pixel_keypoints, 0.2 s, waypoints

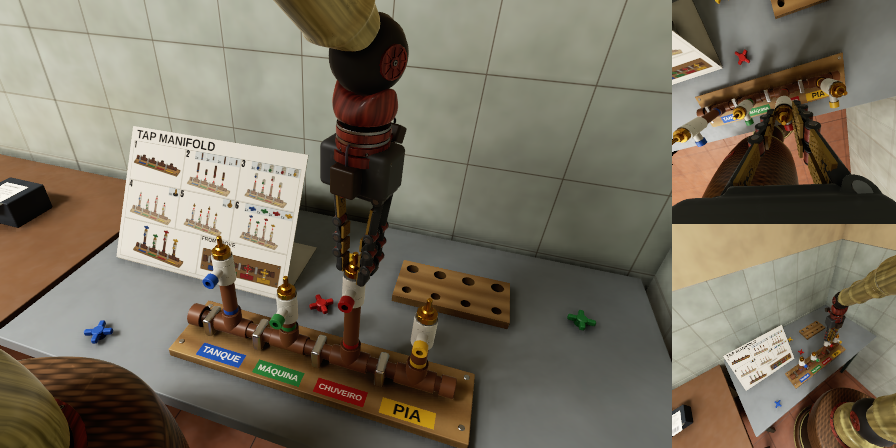R 27 52 605, -2 82 57, 85 32 -43, 27. Base. Camera 638, 2 -82 -57

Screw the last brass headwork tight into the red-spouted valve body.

R523442501501541508537566493
